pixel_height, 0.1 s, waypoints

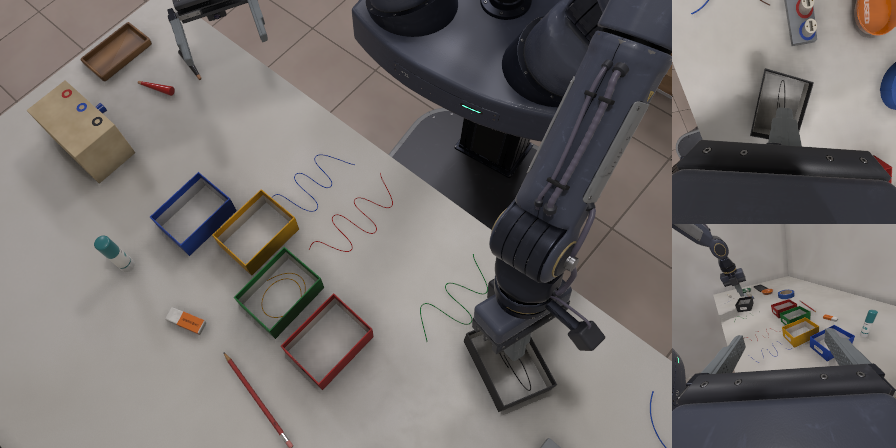R -241 696 647, 30 20 -93, -95 2 -30, 110. L 159 801 187, 4 96 -28, -85 -11 -51, 0. Camera 886, -9 90 43, 100 10 0

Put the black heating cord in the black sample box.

R224043191500500500500 L503360021500500500500
